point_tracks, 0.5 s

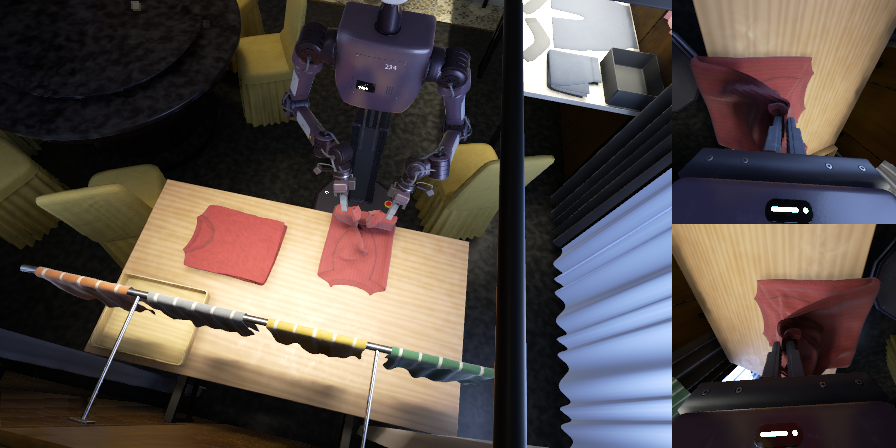R 30 -63 1429, 7 84 54, 16 -55 82, 7. L 195 -32 1422, -34 76 56, -16 54 -83, 7. Base. Camera 2265, 4 -45 -89
0: (341.3, 176.0, 1.364)
1: (342.7, 207.6, 1.418)
2: (343.8, 203.8, 1.441)
10: (403.2, 187.6, 1.355)
11: (388.5, 216.2, 1.411)
12: (388.9, 212.3, 1.433)
base: (0.000, 0.000, 0.000)

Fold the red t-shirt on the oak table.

0: (338.2, 191.7, 1.368)
1: (340.4, 220.9, 1.433)
2: (341.5, 216.4, 1.453)
10: (399.3, 203.1, 1.358)
11: (385.2, 229.3, 1.425)
12: (385.8, 224.6, 1.445)
